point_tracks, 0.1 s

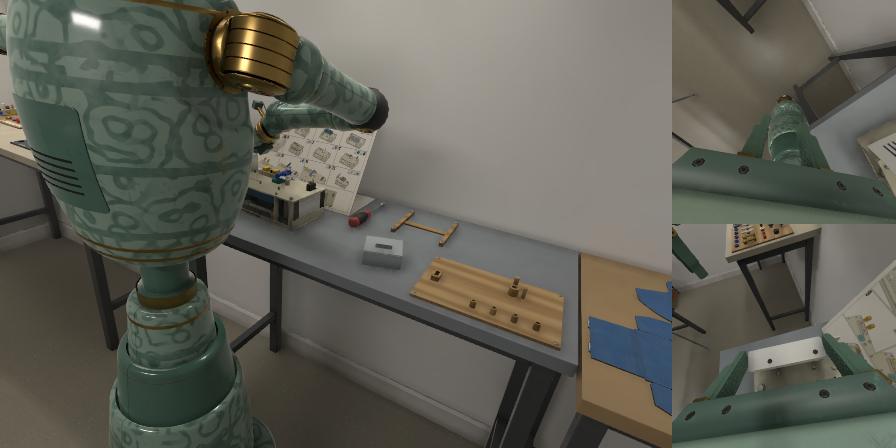R -284 -213 1175, -67 36 65, 56 -32 76, 101. L -569 -239 1156, -7 91 42, 99 1 14, 38. Base. Camera 1332, 7 -91 -42
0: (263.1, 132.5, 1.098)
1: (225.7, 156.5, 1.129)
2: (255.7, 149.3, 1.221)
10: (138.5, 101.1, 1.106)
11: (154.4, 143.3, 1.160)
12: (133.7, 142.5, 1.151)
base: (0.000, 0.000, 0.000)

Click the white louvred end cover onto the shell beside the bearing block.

0: (263.2, 139.3, 1.105)
1: (227.4, 162.6, 1.141)
2: (254.8, 155.6, 1.225)
10: (138.5, 101.1, 1.105)
11: (154.4, 143.3, 1.160)
12: (133.7, 142.5, 1.151)
